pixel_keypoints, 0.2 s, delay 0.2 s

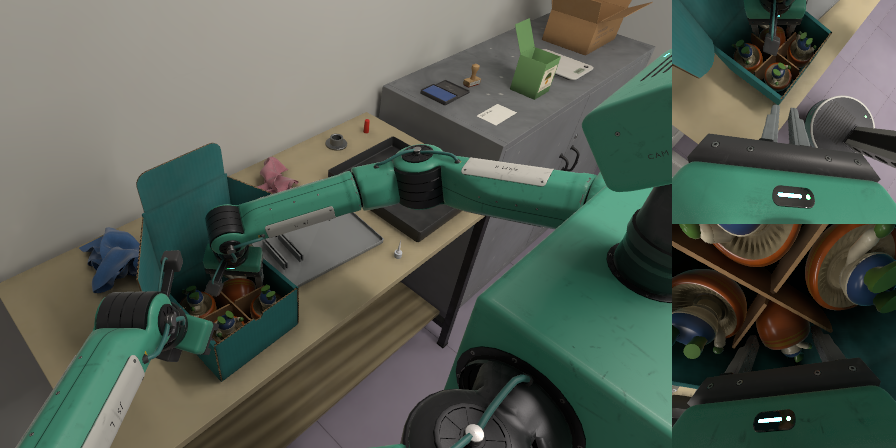R -212 129 1091, -5 57 82, -100 -8 -1, 79. L -223 178 814, 12 28 95, 96 23 -19, 14. Base. Camera 906, 4 -74 -68

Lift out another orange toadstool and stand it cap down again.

R396545501424590501382584501 L331652500 B500500500
